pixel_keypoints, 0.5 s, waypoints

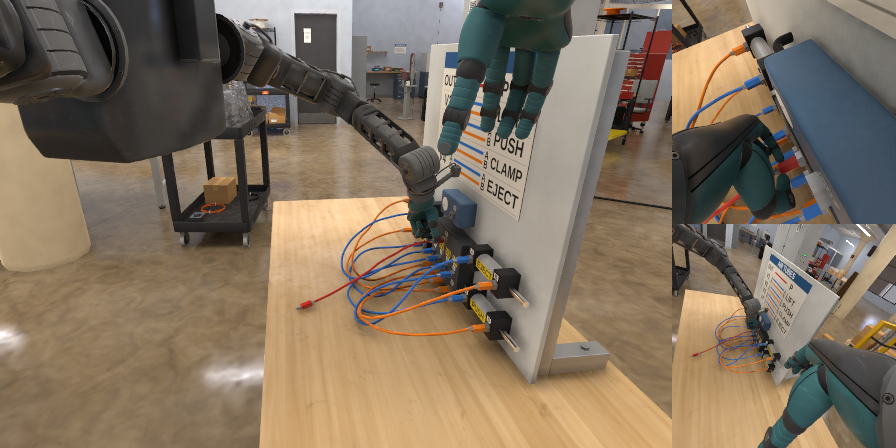R 123 -83 362, -15 87 47, 60 -31 74, 96, tips 15 -12 123, 21 106 124, 4 106 125, -13 107 122. L 251 52 1040, 28 96 -2, 9 -5 -100, 9, tips 15 -30 106, 18 -63 108, 7 -45 62, -10 -44 55. Base. Camera 575, 0 -92 -38

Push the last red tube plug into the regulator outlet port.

R686133501t500500500 L566449477583517486580517479t502500501i500499499m499501511r500503510 B500500500
